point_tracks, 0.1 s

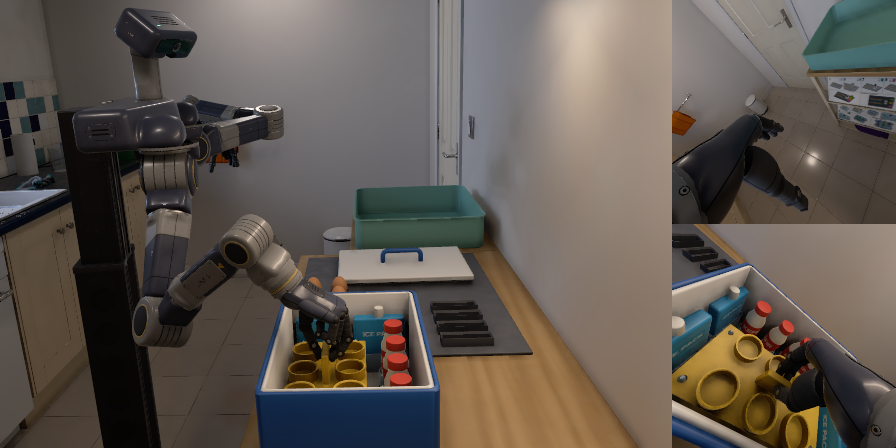R -15 216 1009, 6 96 26, 100 -6 -3, 6, tips 15 34 124, 23 55 125, 6 55 125, -10 42 56, -22 42 51. L -388 -200 2058, 4 96 26, -58 24 -78, 96, tips 15 12 123, 21 -106 124, 4 -106 125, -13 -107 122, -28 -104 102. Base. Camera 612, -4 -96 -27
0: (321.1, 284.2, 0.977)
1: (318.2, 350.8, 1.009)
2: (333.8, 350.0, 1.008)
3: (0.015, 0.034, 0.124)
4: (0.023, 0.055, 0.125)
5: (0.006, 0.055, 0.125)
6: (-0.010, 0.042, 0.056)
7: (-0.022, 0.042, 0.051)
10: (219.5, 130.5, 2.027)
11: (210.3, 168.1, 2.013)
12: (234.8, 162.7, 2.103)
13: (0.015, 0.012, 0.123)
14: (0.021, -0.106, 0.124)
15: (0.004, -0.106, 0.125)
16: (-0.013, -0.107, 0.122)
17: (-0.028, -0.104, 0.102)
base: (0.000, 0.000, 0.000)

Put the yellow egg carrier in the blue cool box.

0: (320.9, 285.0, 0.978)
1: (319.8, 351.4, 1.010)
2: (331.5, 350.8, 1.009)
3: (0.018, 0.057, 0.115)
4: (0.021, 0.044, 0.120)
5: (0.005, 0.044, 0.119)
6: (-0.010, 0.041, 0.057)
7: (-0.021, 0.041, 0.051)
10: (219.4, 130.6, 2.027)
11: (210.2, 168.2, 2.013)
12: (234.7, 162.7, 2.103)
